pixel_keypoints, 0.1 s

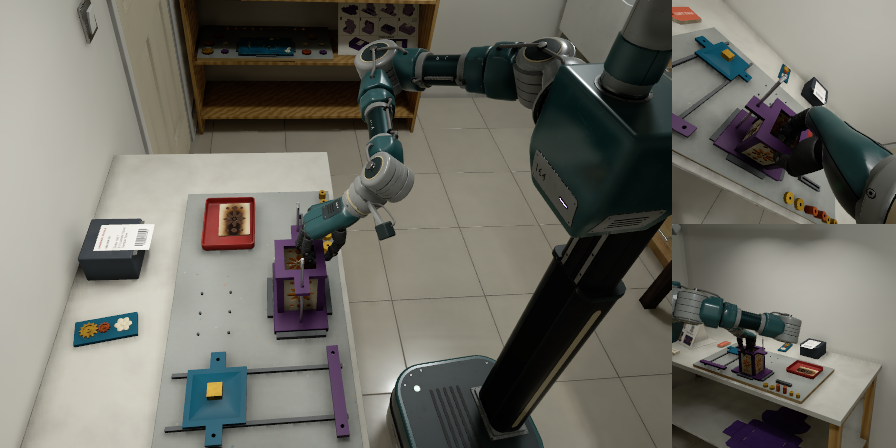R -30 63 1008, -10 67 74, -99 3 -16, 13, tips 15 34 124, 24 62 125, 7 62 125, -10 43 56, -22 41 51. Base. Camera 916, 6 -70 -71

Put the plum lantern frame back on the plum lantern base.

R489484500494545501475546500t500497500i500503500m500503500r500500500l501499501
